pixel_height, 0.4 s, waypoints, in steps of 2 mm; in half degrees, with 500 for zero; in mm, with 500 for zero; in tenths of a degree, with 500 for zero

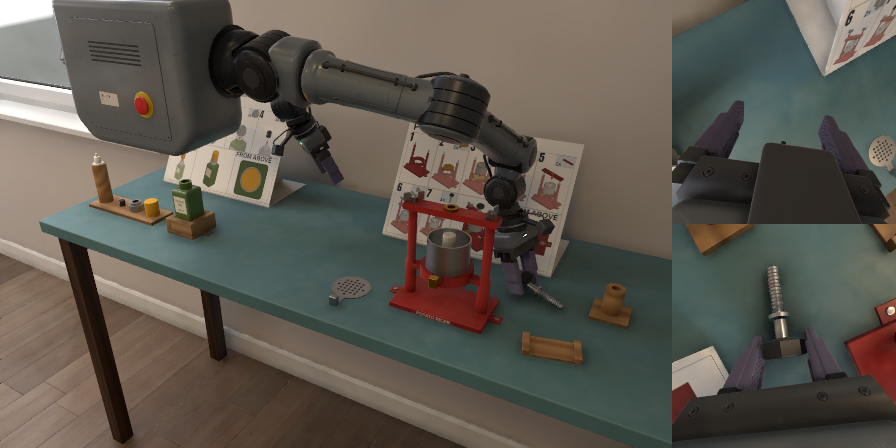R 383 666 1024, 23 94 -25, -74 0 -67, 49. L -26 540 1365, 46 89 6, 31 -10 -94, 94. Base. Camera 1549, -1 45 89, 100 2 0

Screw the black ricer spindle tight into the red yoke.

R523221515531499530490 B500500500
